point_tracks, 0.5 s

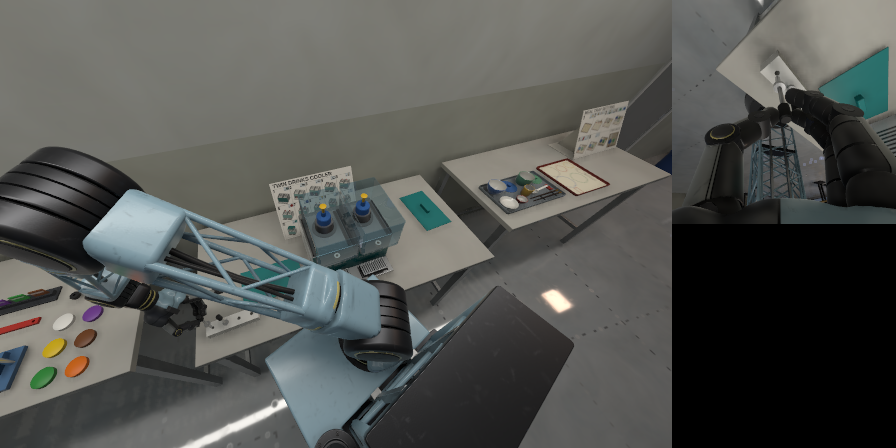R -487 329 803, 33 58 74, 32 -81 49, 13, tips 0 -18 175, 30 10 176, 0 18 179, -30 108 171. Base. Camera 992, 0 -63 -78
0: (166.3, 306.2, 0.714)
1: (193.5, 321.5, 0.795)
2: (199.3, 312.1, 0.811)
3: (0.000, -0.018, 0.175)
4: (0.030, 0.010, 0.176)
5: (0.000, 0.018, 0.179)
6: (-0.030, 0.108, 0.171)
base: (0.000, 0.000, 0.000)

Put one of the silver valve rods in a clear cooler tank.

0: (166.4, 298.5, 0.709)
1: (194.6, 313.4, 0.792)
2: (198.4, 307.7, 0.802)
3: (0.000, -0.011, 0.174)
5: (0.000, 0.008, 0.175)
6: (-0.030, 0.108, 0.170)
